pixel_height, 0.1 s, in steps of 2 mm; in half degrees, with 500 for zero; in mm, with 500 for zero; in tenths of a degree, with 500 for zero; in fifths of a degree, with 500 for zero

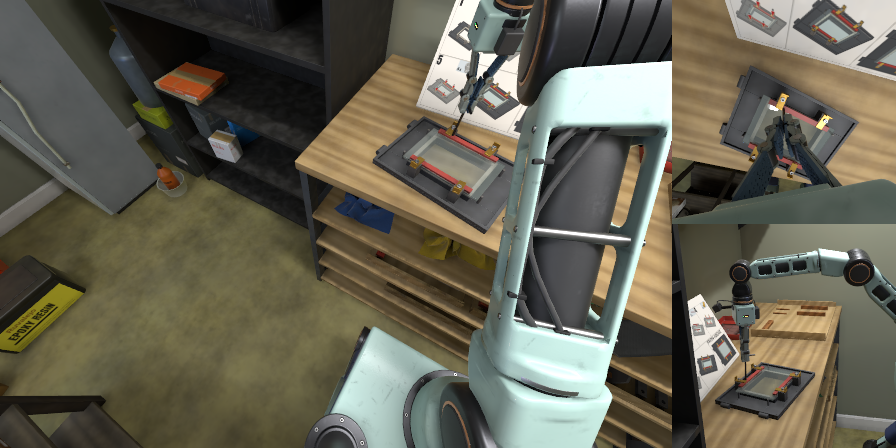R 297 376 555, 1 100 3, 100 -1 -2, 4. Base. Head 30 58. Camera 1392, 0 85 53, 100 0 0

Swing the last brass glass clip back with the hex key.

R466101508500500500496 B500500500
